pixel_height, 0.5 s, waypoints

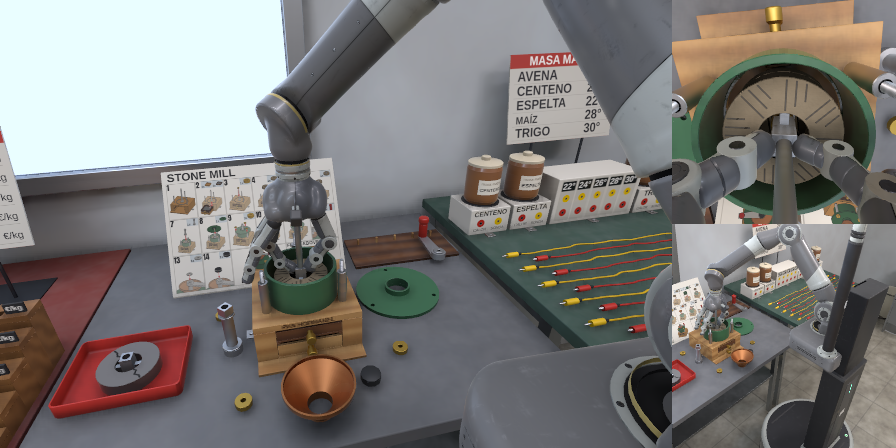R -82 378 605, -1 100 0, -100 -1 -7, 13, tips 0 -19 174, 30 96 176, 0 17 176, -30 95 177. Base. Camera 533, -1 44 90, 100 3 0

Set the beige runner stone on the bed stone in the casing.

R299263152500500498504t500498500i500500500m500502500r500500500 B500500500
